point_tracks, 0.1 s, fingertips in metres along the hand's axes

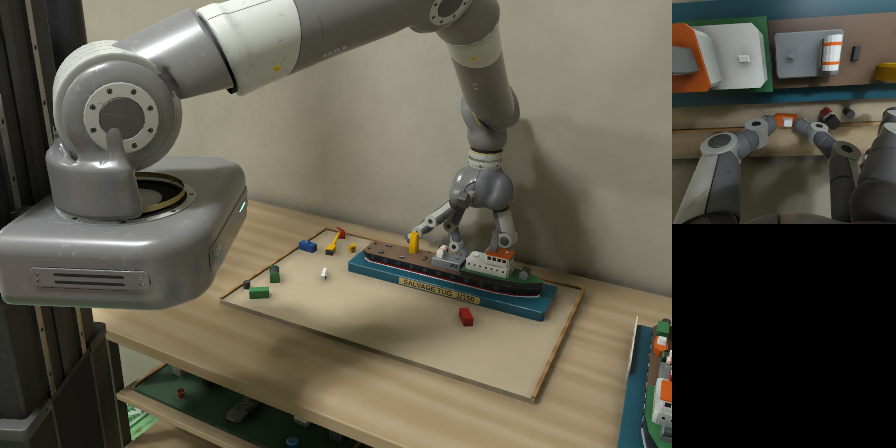R 265 56 1239, 0 92 39, -81 -23 53, 23, tips 0 -22 177, 30 124 157, 0 24 179, -30 125 157. Base. Camera 567, 1 -92 -39
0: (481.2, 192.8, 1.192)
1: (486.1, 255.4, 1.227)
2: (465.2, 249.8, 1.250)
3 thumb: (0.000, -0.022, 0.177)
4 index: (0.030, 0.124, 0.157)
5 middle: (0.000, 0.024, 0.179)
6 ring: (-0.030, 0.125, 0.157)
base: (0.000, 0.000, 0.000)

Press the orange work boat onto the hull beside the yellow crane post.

0: (480.8, 193.8, 1.193)
1: (480.8, 255.1, 1.233)
2: (469.0, 251.8, 1.246)
3 thumb: (0.000, -0.015, 0.176)
5 middle: (0.000, 0.022, 0.178)
6 ring: (-0.030, 0.124, 0.158)
